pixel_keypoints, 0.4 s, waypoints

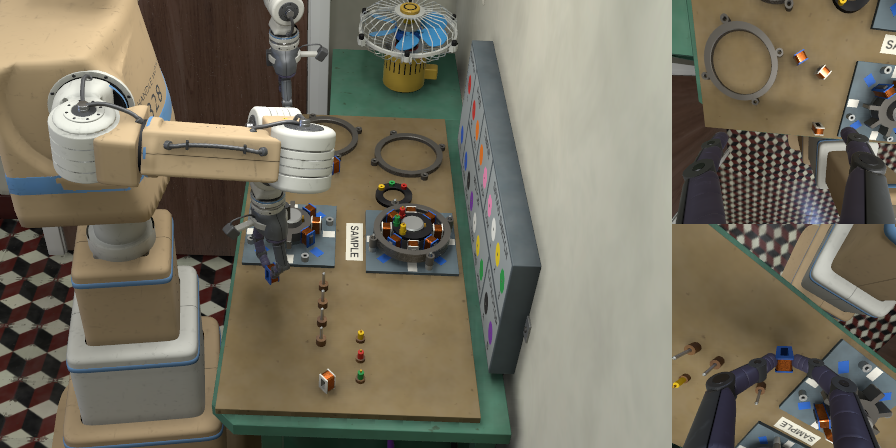R -120 79 1635, -2 75 66, -54 -56 63, 14, tips 0 -15 145, 0 16 146. L -106 -247 1877, -3 75 66, 12 66 -74, 126, tips 0 75 146, 0 -74 147. Base. Camera 2049, 3 -75 -66

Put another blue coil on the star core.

R421442546426519548420511541t500523488i500464480 L448249500 B500500500
